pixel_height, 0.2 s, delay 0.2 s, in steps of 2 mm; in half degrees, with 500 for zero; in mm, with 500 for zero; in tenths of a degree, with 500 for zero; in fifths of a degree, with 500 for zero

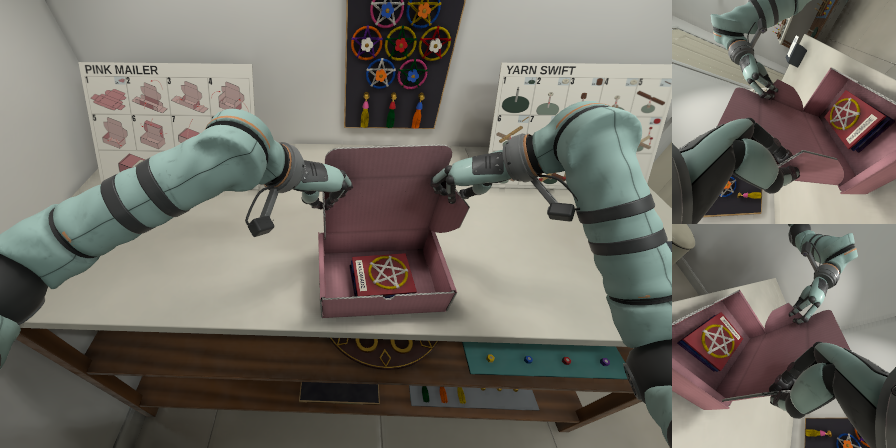R 193 353 406, -7 92 39, -98 -13 14, 0, tips 9 28 103, 17 33 102, 4 48 102. L -15 354 391, 2 92 39, -96 13 -26, 5, tips 12 -28 103, 17 -37 104, 4 -54 103. Base. Head 0 35. Camera 1318, 0 72 70, 100 0 0

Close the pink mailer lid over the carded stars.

R443198482502503500499t508526489i498487491m500496499 L331204481503497499495t504474489i497518489m500504499
